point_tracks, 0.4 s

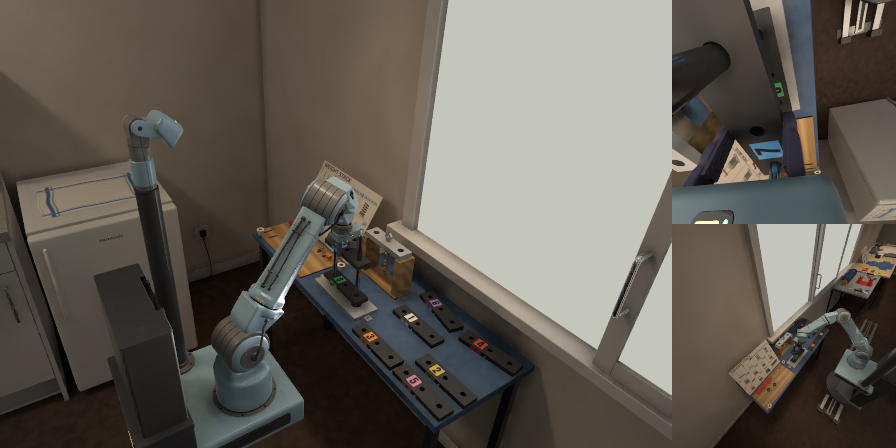R 16 96 1635, -4 86 50, -84 25 -49, 55. Base. Camera 1108, 3 -86 -50
0: (341.3, 220.6, 1.575)
1: (348.8, 248.3, 1.653)
2: (330.4, 254.4, 1.617)
base: (0.000, 0.000, 0.000)

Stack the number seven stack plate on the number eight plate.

0: (339.7, 244.0, 1.619)
1: (346.3, 270.1, 1.695)
2: (330.7, 275.8, 1.664)
